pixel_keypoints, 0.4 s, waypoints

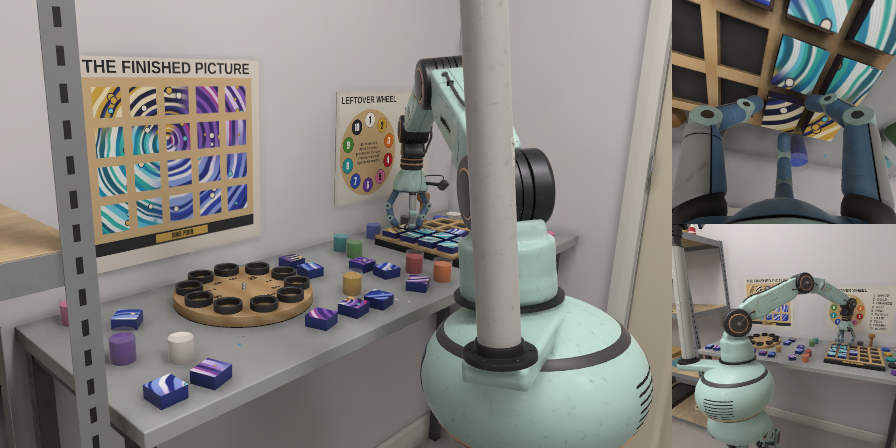R 195 -1 1604, -2 97 24, -85 11 -52, 55, tips 0 -35 146, 31 18 146, -31 18 146. Base. Camera 1297, 2 -97 -25

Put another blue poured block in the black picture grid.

R566419481577484481551488481t500497500i503501500m498501500
